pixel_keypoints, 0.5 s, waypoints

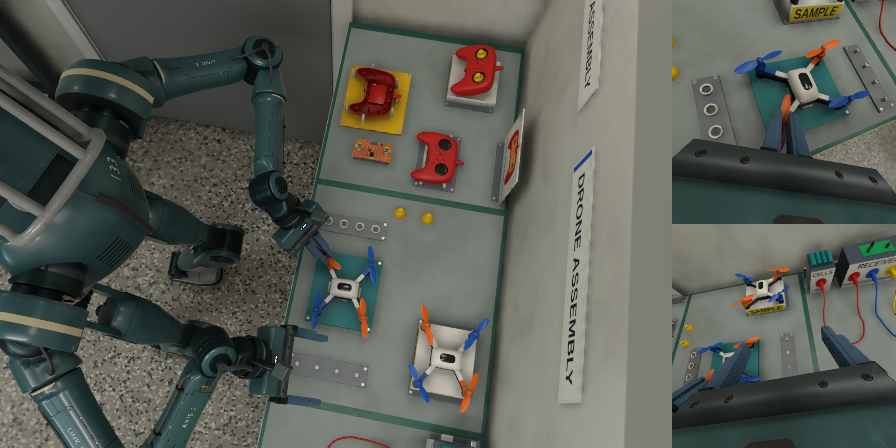R -35 258 1026, 74 29 60, -11 94 -32, 99. L -22 68 1240, 53 65 55, -65 73 -24, 8. Base. Camera 1253, -1 -31 -95

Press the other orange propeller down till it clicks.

R424700500 L457494509486553509492543508 B500500500
